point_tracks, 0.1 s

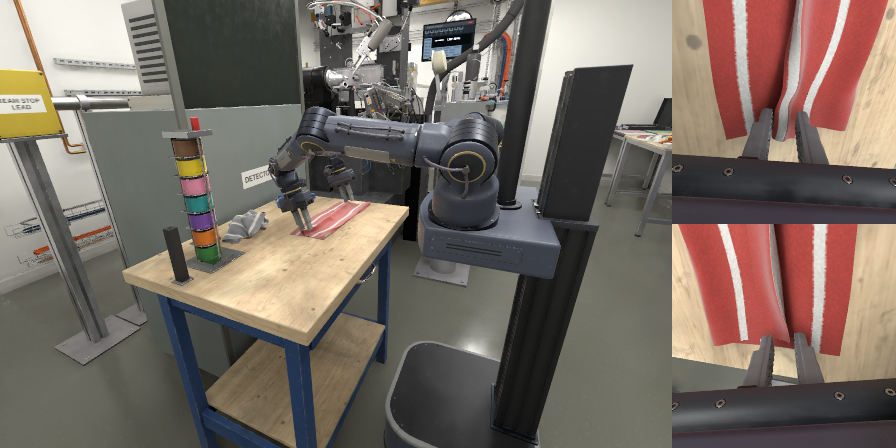R 56 -111 1363, 34 92 21, -83 19 52, 20. L -104 12 1064, 33 92 21, 83 -18 -52, 23. Base. Camera 1247, -3 -93 -37
0: (338.5, 172.0, 1.338)
1: (351.5, 196.8, 1.353)
2: (343.8, 198.9, 1.374)
10: (292.3, 193.7, 1.040)
11: (309.8, 225.4, 1.053)
12: (300.1, 227.5, 1.075)
base: (0.000, 0.000, 0.000)

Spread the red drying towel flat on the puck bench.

0: (338.5, 172.0, 1.338)
1: (351.5, 196.8, 1.353)
2: (343.8, 198.9, 1.373)
10: (292.3, 193.7, 1.040)
11: (309.4, 225.4, 1.054)
12: (300.4, 227.5, 1.075)
